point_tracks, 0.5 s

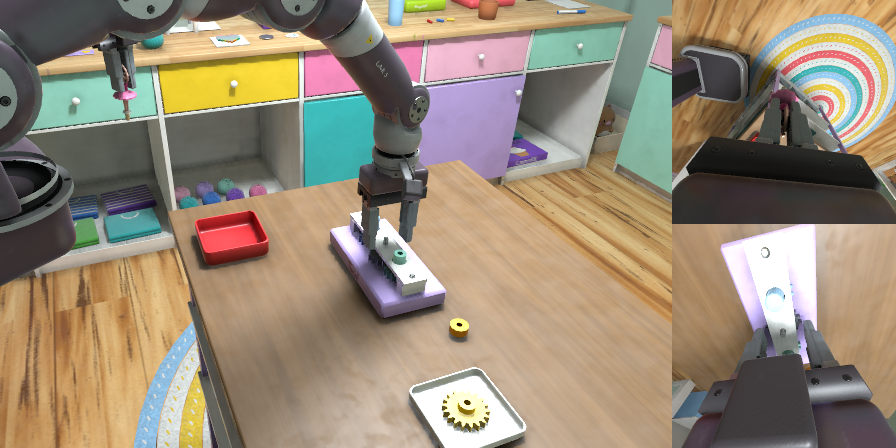R 83 18 935, -4 84 54, 93 -17 33, 54. L -400 -266 1096, -2 84 54, 61 -42 67, 14. Base. Camera 594, 3 -84 -54
0: (393.2, 167.4, 0.870)
1: (365.5, 238.5, 0.923)
2: (407.2, 230.4, 0.947)
10: (110.4, 15.7, 1.031)
11: (130.2, 79.3, 1.108)
12: (114.5, 84.0, 1.085)
base: (0.000, 0.000, 0.000)

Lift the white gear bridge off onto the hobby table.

0: (392.6, 172.7, 0.876)
1: (365.3, 243.0, 0.928)
2: (406.8, 234.7, 0.952)
10: (110.3, 15.7, 1.031)
11: (128.8, 79.7, 1.106)
12: (115.8, 83.6, 1.087)
